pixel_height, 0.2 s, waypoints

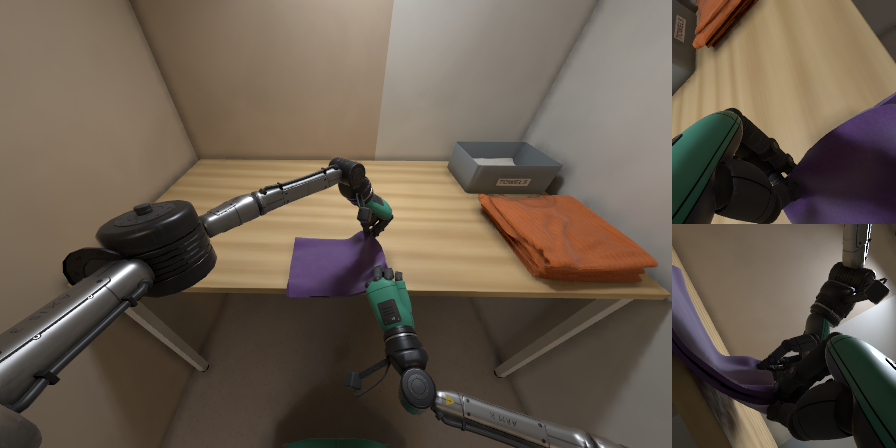R 104 447 305, 21 52 83, -42 -72 55, 0, tips 16 40 125, 22 54 127, 4 55 125, -13 47 122, -27 49 110. L 96 433 452, -15 98 12, -97 -12 -21, 1, tips 15 -38 124, 22 -55 127, 2 -53 128, -13 -47 122, -27 -49 110. Base. Head 0 34. Camera 506, 0 66 75, 100 0 0

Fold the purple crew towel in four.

R376277072502498484500t506544472i496470485m501488494r500500500l500501500 L366229086501500496499t506457475i497530485m504518490r500499500l500500500 B500500500
